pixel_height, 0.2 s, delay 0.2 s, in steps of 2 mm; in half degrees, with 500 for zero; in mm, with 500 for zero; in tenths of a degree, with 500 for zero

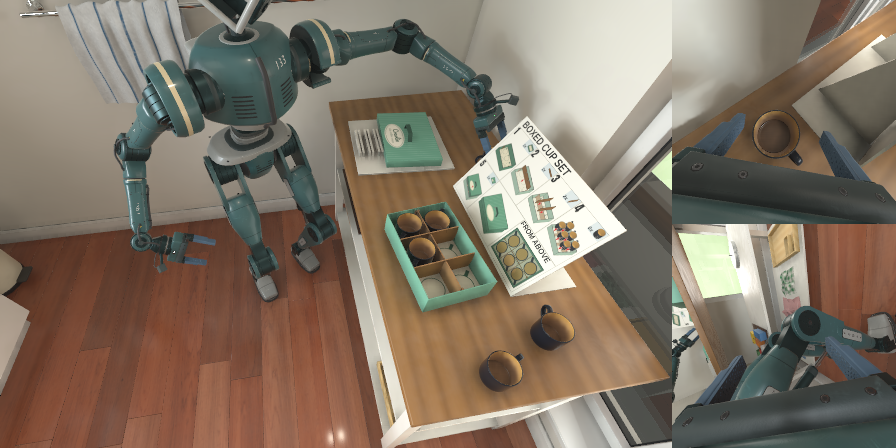R -459 1008 671, 86 50 12, -48 86 -14, 110. L 547 736 924, 44 79 -42, -67 -2 -74, 104. Base. Camera 1616, 0 78 62, 100 0 0

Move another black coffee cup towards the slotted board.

R206251304 L498145440499497499500
